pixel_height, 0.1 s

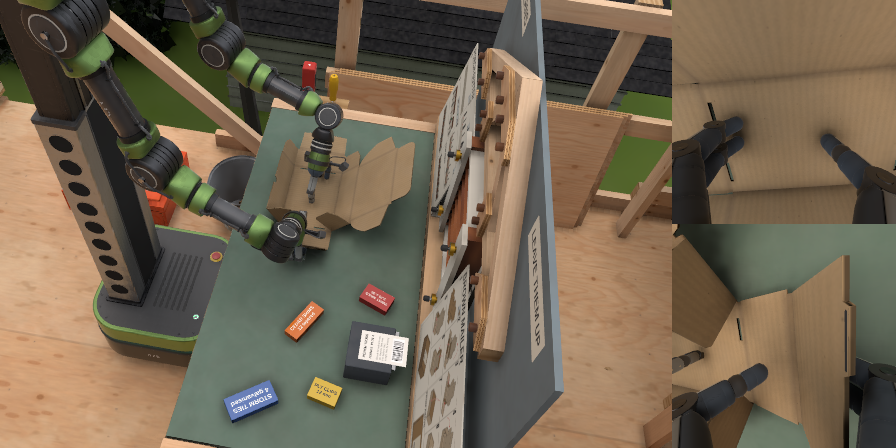R -2 1429 1004, 18 93 31, -14 34 -93, 32, tips 0 -24 129, 12 25 131, -12 24 131. L 37 1435 1207, 0 100 0, -33 0 -95, 83, tips 0 49 145, 12 -52 146, -12 -51 146. Base. Camera 1472, 5 80 60, 100 -6 0

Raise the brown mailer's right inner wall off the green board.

R302231069504500500499t500499500i500498500m500498500 L315188027500501501501t500503500i500502501m500501500 B500500500
